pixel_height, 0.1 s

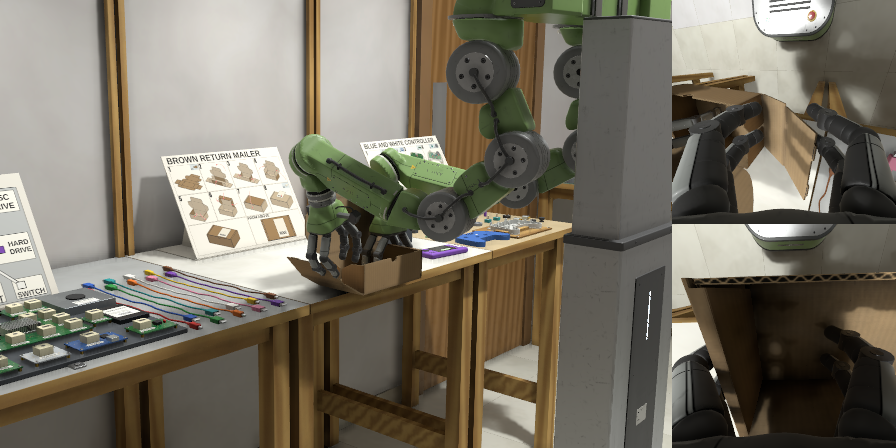R 127 482 1994, 0 100 1, -67 0 -74, 90, tips 18 -53 146, 18 53 147, -18 52 147, -18 -53 147. L 7 412 1765, 22 94 26, -63 34 -70, 50, tips 19 33 146, 18 -33 147, -18 -33 146, -18 35 147. Base. Camera 500, 0 18 98, 100 0 0

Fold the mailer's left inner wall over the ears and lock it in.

R387272010502501498501t500500500i500500501m500504500r500500500 L347248115500500499501t500500500i500501500m500500500r500498500 B500500500
